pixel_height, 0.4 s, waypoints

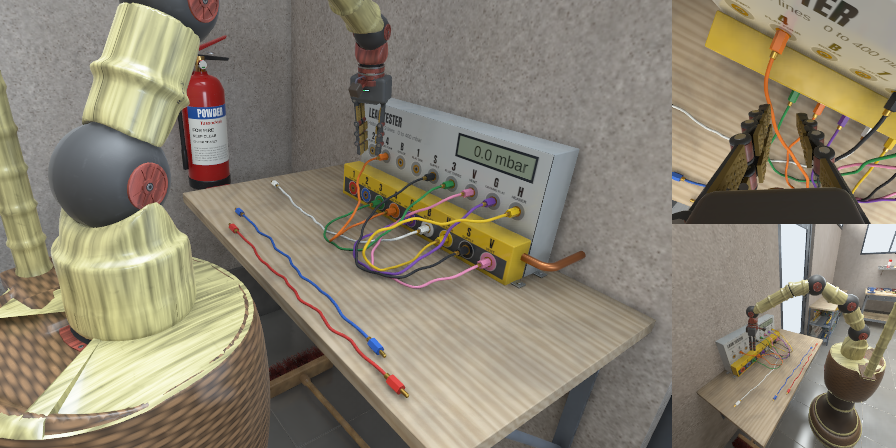R 101 330 1156, 7 99 11, 89 -1 -46, 30. Base. Camera 527, 2 43 90, 100 -4 0

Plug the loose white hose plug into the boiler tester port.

R322146165501450501500 B500500500
